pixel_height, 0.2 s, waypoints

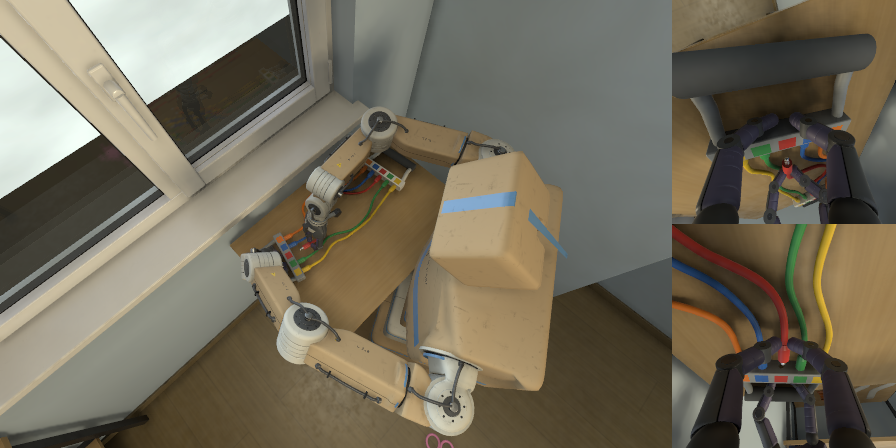R -102 1023 377, -20 97 -13, 52 -1 -86, 5, tips 0 -11 145, 0 11 146. L -200 1041 320, 11 93 34, -49 -25 84, 12, tips 0 15 146, 0 -14 146. Base. Camera 1061, -2 92 40, 100 2 0

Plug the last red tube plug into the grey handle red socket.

R308243025500502501495t500538471i500448452 L281260020500500500501t500500500i500500500
